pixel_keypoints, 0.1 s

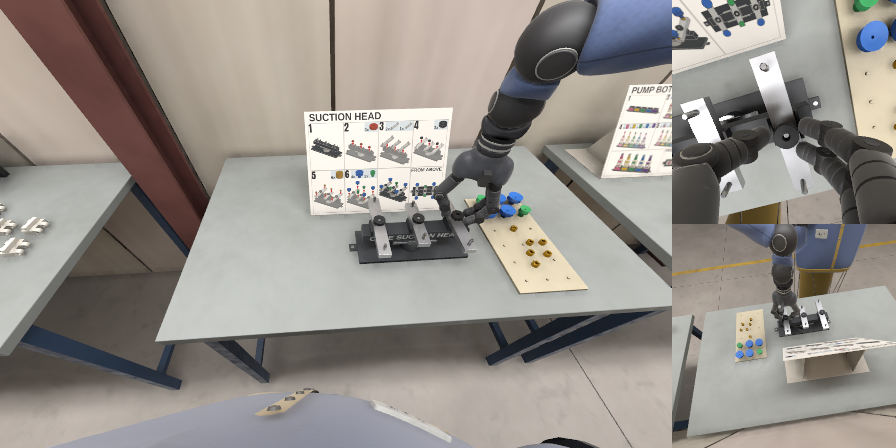R 306 -30 616, 1 65 76, 96 21 -19, 29, tips 0 -27 177, 15 25 178, -15 25 178. Base. Camera 576, 0 -66 -76

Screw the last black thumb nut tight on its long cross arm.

R641423500612480496629482505t500503500i500497500m500496500 B500500500
